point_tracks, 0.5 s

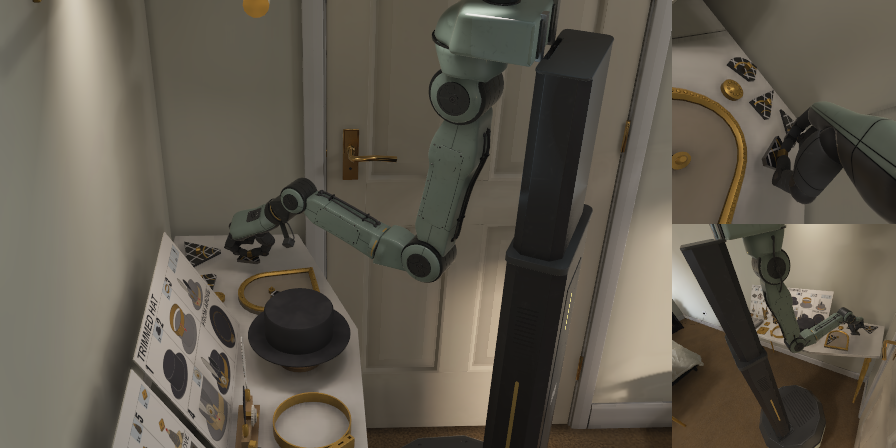R -219 75 2236, -4 60 80, -99 -11 3, 0, tips 22 42 128, 26 67 131, 8 54 75, -13 52 67. Base. Camera 1307, 0 -85 -53
0: (246.4, 224.1, 2.140)
1: (252.2, 253.0, 2.236)
2: (244.4, 252.2, 2.236)
3: (0.022, 0.042, 0.128)
4: (0.026, 0.067, 0.131)
5: (0.008, 0.054, 0.075)
6: (-0.013, 0.052, 0.067)
base: (0.000, 0.000, 0.000)

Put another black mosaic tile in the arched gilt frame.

0: (258.2, 233.6, 2.106)
1: (253.2, 263.9, 2.197)
2: (246.0, 265.7, 2.187)
3: (0.023, 0.049, 0.125)
4: (0.026, 0.060, 0.127)
5: (0.008, 0.053, 0.076)
base: (0.000, 0.000, 0.001)
